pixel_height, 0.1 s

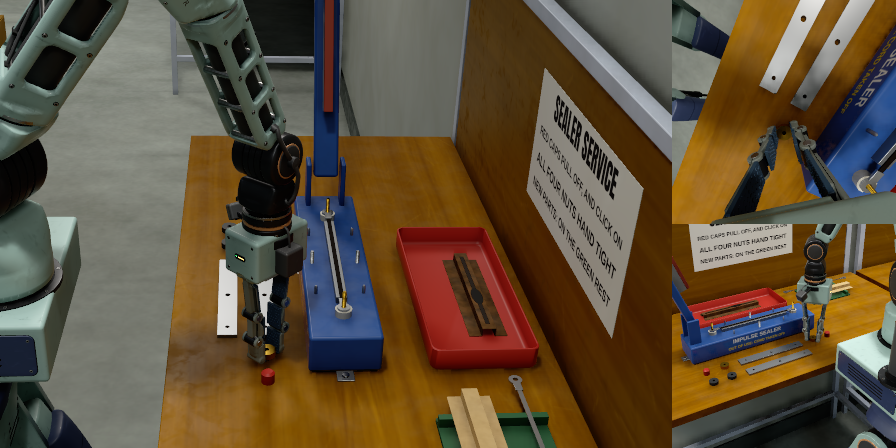R -63 781 1112, 0 100 0, 66 0 75, 23. Base. Camera 806, 2 47 88, 100 -4 0

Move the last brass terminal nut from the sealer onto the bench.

R265341025500500500511
